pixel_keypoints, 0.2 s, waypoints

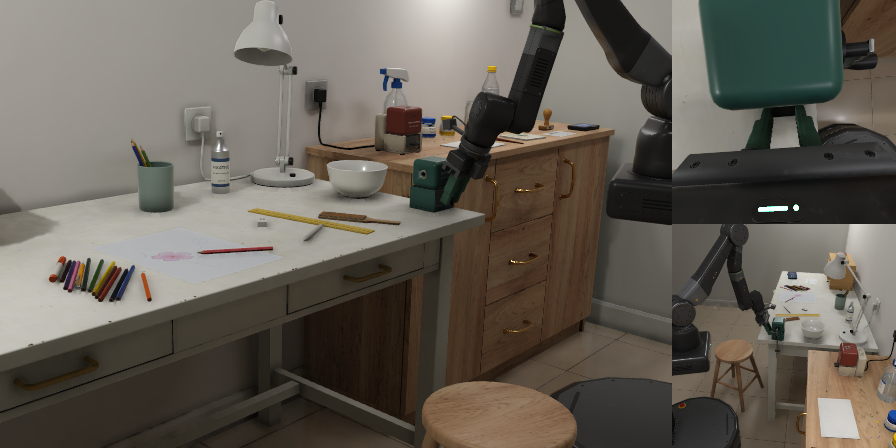R 263 -61 1890, -32 81 49, 68 -16 72, 27. Camera 1185, 3 -97 -25

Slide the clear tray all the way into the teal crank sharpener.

R632392500609459506615458495
